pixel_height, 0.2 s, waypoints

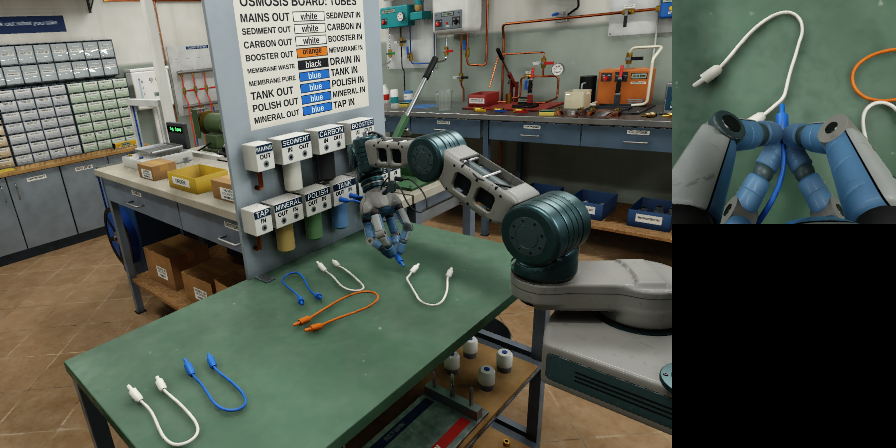R 102 481 1104, 20 83 -52, -88 39 28, 7, tips 0 -15 156, 11 0 156, 0 11 157, -12 0 157. Base. Camera 538, -3 34 94, 100 8 0

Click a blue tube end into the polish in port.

R393248060503499501493t500501499i495500498m500493497r508500497 B500500500
